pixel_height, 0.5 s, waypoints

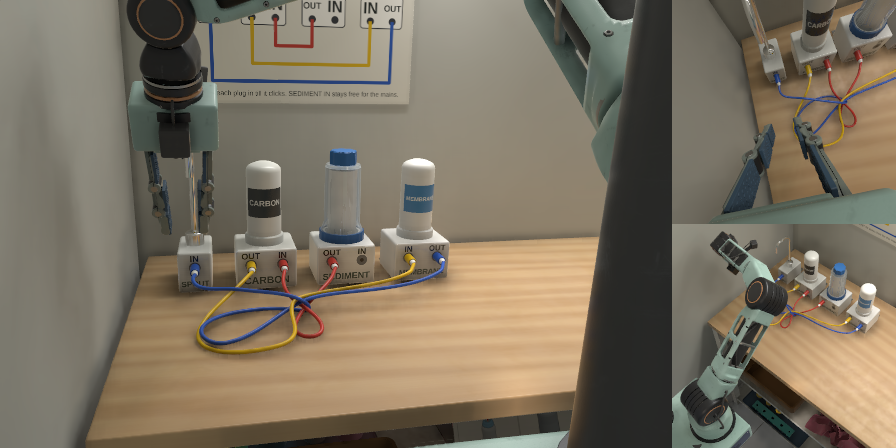R -197 202 731, -9 90 42, 98 1 20, 35. Camera 382, 1 27 96, 100 -2 0

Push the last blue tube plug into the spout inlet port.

R180206202494500498500
